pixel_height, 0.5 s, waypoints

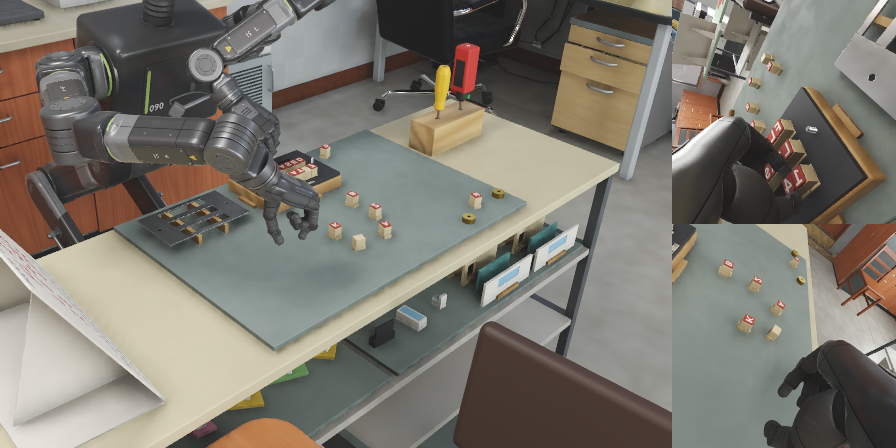R -44 700 1106, 0 100 1, 89 0 45, 14, tips 15 26 124, 15 68 125, 6 43 74, -10 40 66, -21 39 60. L -114 724 1420, 28 92 28, -70 -1 71, 7, tips 15 -31 124, 16 -61 126, 7 -45 63, -10 -43 56, -22 -41 51. Base. Camera 793, 2 52 85, 100 -4 0

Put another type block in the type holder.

R345227067500500500500t500500500i499499500m500500500r500500500l500500500 L263158073500500500507t500505500i499495499m500500500r500500500l500500500 B500500500
